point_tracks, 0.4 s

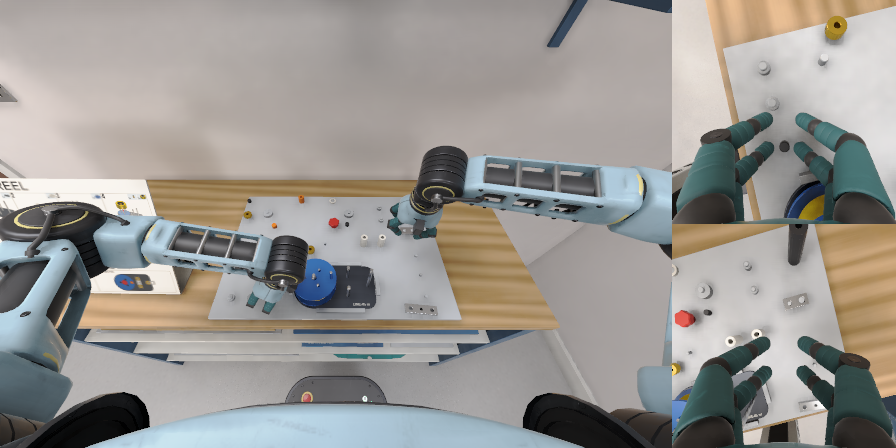R 179 7 549, 8 36 93, 97 20 -16, 27, tips 19 -22 131, 19 22 131, -19 22 131, -19 -22 131. L -175 168 555, -42 48 77, 26 -75 61, 22, tips 19 19 131, 19 -19 131, -19 -19 131, -19 19 131. Base. Head 0 52. Camera 581, 0 -62 -78
0: (421.9, 204.1, 0.437)
1: (398.2, 223.9, 0.552)
2: (417.8, 227.8, 0.545)
3: (0.019, -0.022, 0.131)
4: (0.019, 0.022, 0.131)
5: (-0.019, 0.022, 0.131)
6: (-0.019, -0.022, 0.131)
10: (274.5, 276.7, 0.462)
11: (268.0, 283.1, 0.568)
12: (260.3, 299.1, 0.542)
13: (0.019, 0.019, 0.131)
14: (0.019, -0.019, 0.131)
15: (-0.019, -0.019, 0.131)
16: (-0.019, 0.019, 0.131)
base: (0.000, 0.000, 0.000)
head: (0.001, 0.899)

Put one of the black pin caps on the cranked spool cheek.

0: (421.8, 204.1, 0.437)
1: (398.2, 223.9, 0.552)
2: (417.8, 227.8, 0.545)
10: (275.6, 279.4, 0.471)
11: (269.1, 285.3, 0.576)
12: (261.6, 301.2, 0.551)
13: (0.019, 0.019, 0.132)
14: (0.019, -0.020, 0.131)
15: (-0.019, -0.019, 0.132)
16: (-0.019, 0.020, 0.132)
